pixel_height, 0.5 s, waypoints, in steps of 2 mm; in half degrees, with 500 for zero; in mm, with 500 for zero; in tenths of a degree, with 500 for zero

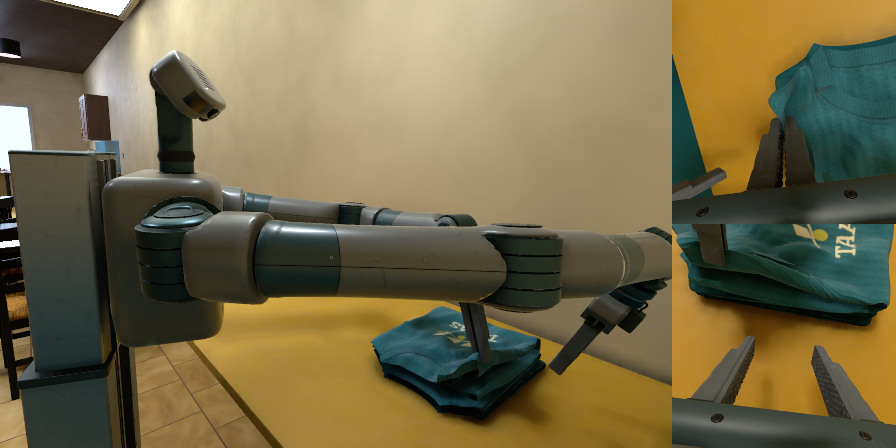R 463 376 653, -26 92 30, 75 0 66, 69. L 309 387 673, 19 92 -34, -58 38 72, 4. Base. Camera 1293, 1 18 98, 100 -3 0

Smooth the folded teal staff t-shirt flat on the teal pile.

R565358458500500499500 L486366445521497513501 B501500500
